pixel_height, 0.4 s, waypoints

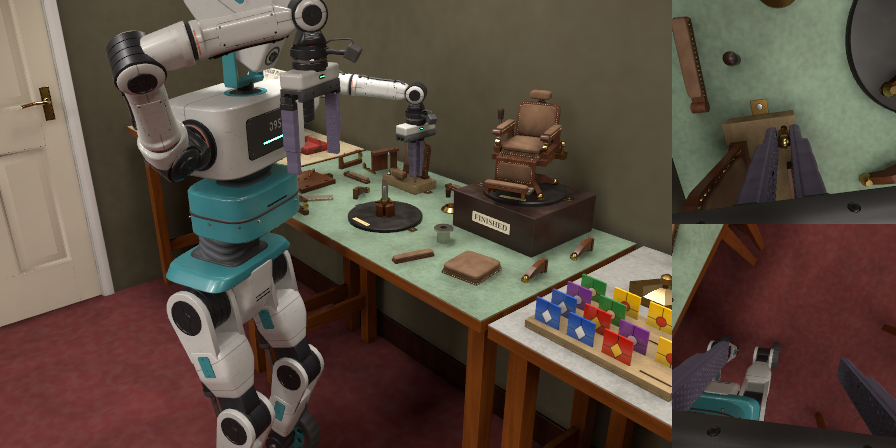R -53 364 1156, 0 100 0, -51 0 -86, 128. L 233 684 1964, 0 100 0, -80 0 -59, 14. Base. Camera 753, -1 40 92, 100 4 0

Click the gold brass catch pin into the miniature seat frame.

R314156389 L410163119500500500486 B500500500
